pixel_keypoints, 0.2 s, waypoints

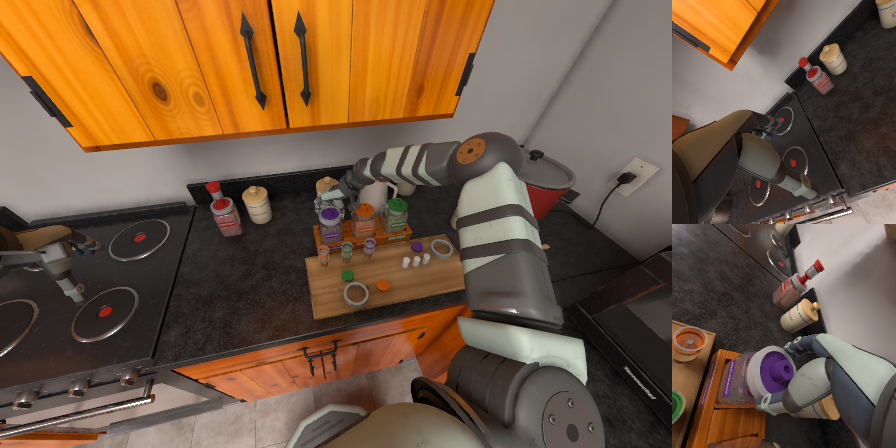R -16 -33 749, 0 68 73, -93 -28 26, 65, tips 12 3 105, 20 80 105, 5 80 105, -8 34 52. L -388 73 366, 0 68 73, 43 66 -62, 81, tips 13 10 103, 18 -89 104, 3 -89 105, -11 -90 102. Base. Camera 669, 0 -68 -73

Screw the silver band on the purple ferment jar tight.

R493439500501492491487476508t503529497i498483501m500487499r500500498 L176487501 B500500500
